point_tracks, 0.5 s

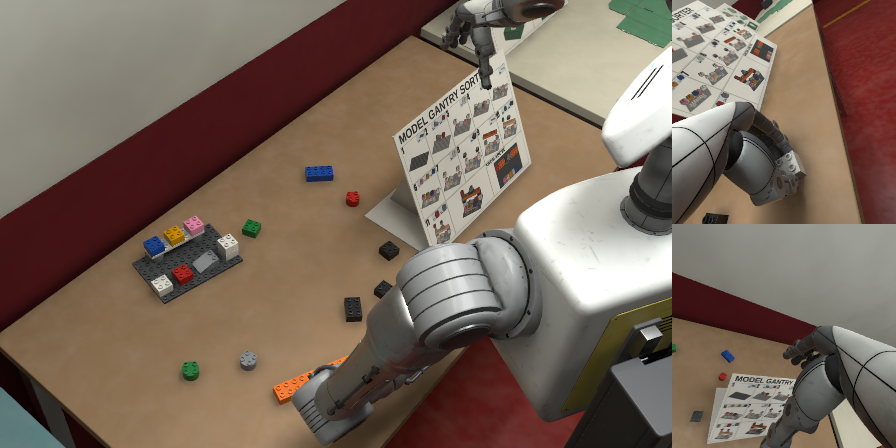R 224 -280 1369, -7 67 74, -37 -70 61, 104, tips 9 -10 133, 25 112 135, 7 113 135, -11 113 131. L 246 153 1626, -7 67 74, -24 71 -67, 25, tips 15 -29 134, 25 -70 135, 7 -71 135, -11 -44 67. Base. Camera 1306, 7 -67 -74
0: (478.8, -0.4, 1.281)
1: (482.4, 82.2, 1.331)
2: (448.6, 40.8, 1.407)
3: (0.009, -0.010, 0.133)
4: (0.025, 0.112, 0.135)
5: (0.007, 0.113, 0.135)
6: (-0.011, 0.113, 0.131)
10: (466.1, 260.3, 1.537)
11: (453.3, 306.2, 1.611)
12: (456.3, 289.2, 1.641)
13: (0.015, -0.029, 0.134)
14: (0.025, -0.070, 0.135)
15: (0.007, -0.071, 0.135)
16: (-0.011, -0.044, 0.067)
base: (0.000, 0.000, 0.000)

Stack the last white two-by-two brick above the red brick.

0: (479.0, -0.4, 1.281)
1: (482.5, 82.1, 1.332)
2: (448.7, 40.8, 1.407)
10: (456.6, 247.0, 1.509)
11: (444.9, 291.6, 1.587)
12: (446.4, 280.2, 1.607)
13: (0.019, -0.070, 0.116)
14: (0.022, -0.047, 0.127)
15: (0.006, -0.051, 0.126)
16: (-0.011, -0.045, 0.061)
